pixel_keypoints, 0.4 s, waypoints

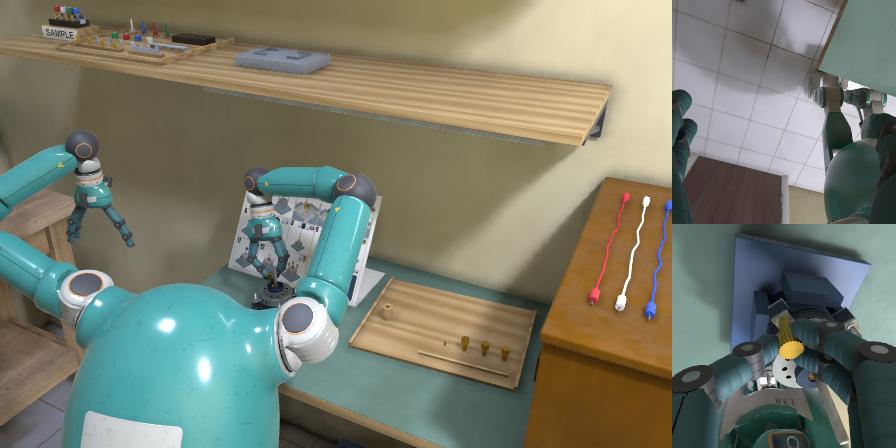R -167 124 1573, 10 98 19, 96 -5 -27, 7, tips 0 -11 144, 12 13 146, -12 14 147. L -563 34 1497, 0 89 46, 98 10 -20, 126, tips 0 75 145, 12 -74 147, -12 -74 147. Camera 1815, 0 -89 -46

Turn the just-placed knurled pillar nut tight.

R428501500432570504434572497t500507498i500492497m500491496 L257452500
